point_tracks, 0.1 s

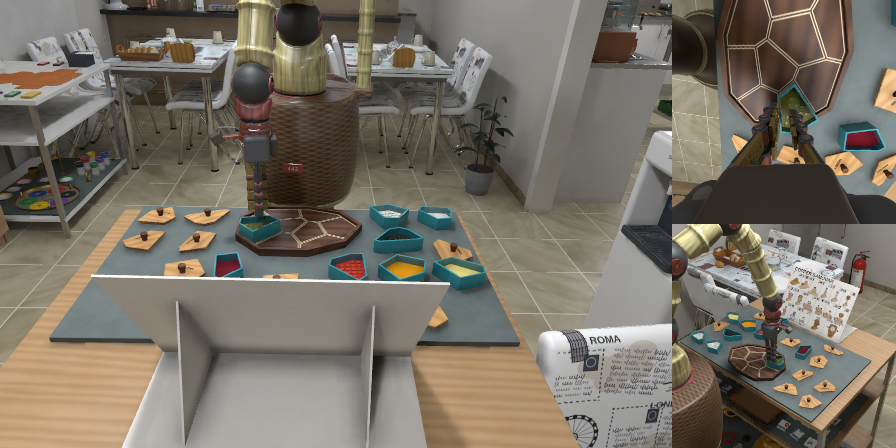R -179 -43 1117, -3 87 49, 22 48 -85, 15. Base. Camera 599, 3 -87 -48
0: (255.1, 155.6, 1.059)
1: (256.8, 201.2, 1.132)
2: (258.1, 208.0, 1.102)
base: (0.000, 0.000, 0.000)

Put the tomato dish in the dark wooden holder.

0: (265.5, 158.9, 1.043)
1: (266.2, 204.9, 1.116)
2: (268.4, 211.9, 1.086)
